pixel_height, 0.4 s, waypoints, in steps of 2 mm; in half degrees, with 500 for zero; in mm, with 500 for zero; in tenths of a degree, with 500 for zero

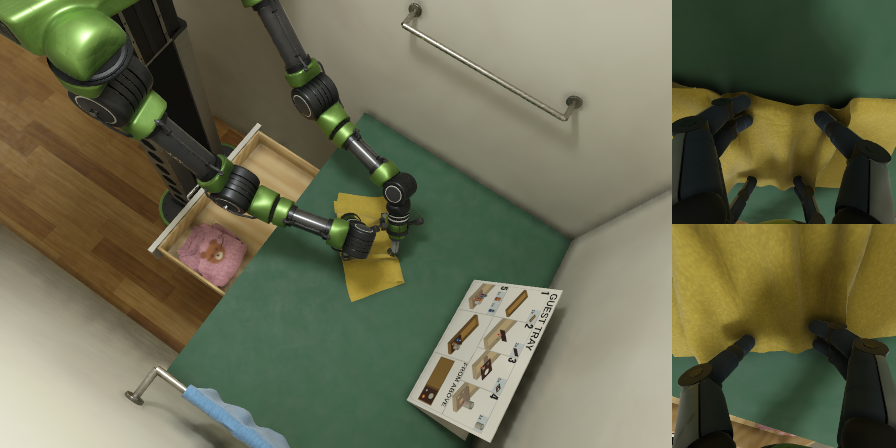R 149 1352 422, 0 100 -1, 13 -1 -99, 62, tips 0 -41 145, 12 35 146, -12 40 146. L 283 1353 440, 0 100 1, 14 1 -99, 69, tips 0 43 145, 12 -44 146, -12 -42 146. Base. Camera 2170, 8 94 33, 100 -9 0

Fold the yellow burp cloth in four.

R345241408499500500465t500520497i500484498m500484498 L387237408500500500470t500483498i500514499m500513499 B500500500
